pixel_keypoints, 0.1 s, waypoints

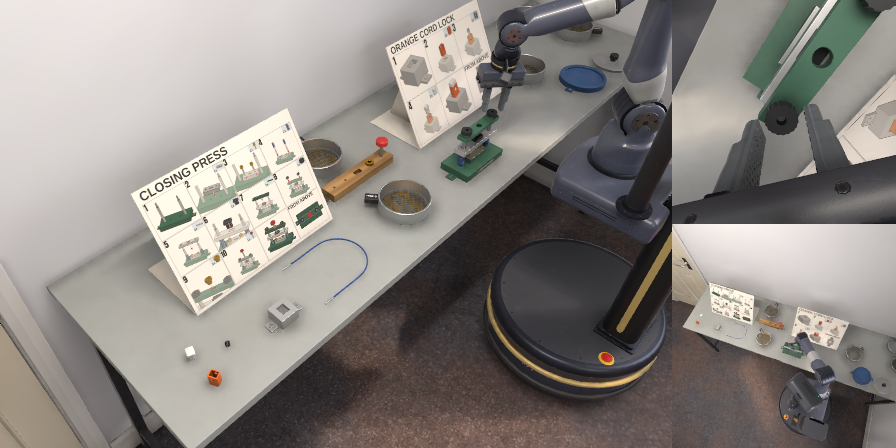R 420 -315 1594, -2 69 72, -99 8 -10, 35. Base. Camera 1060, 0 -71 -71

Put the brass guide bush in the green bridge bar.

R657253483659313484636315483 B500500500
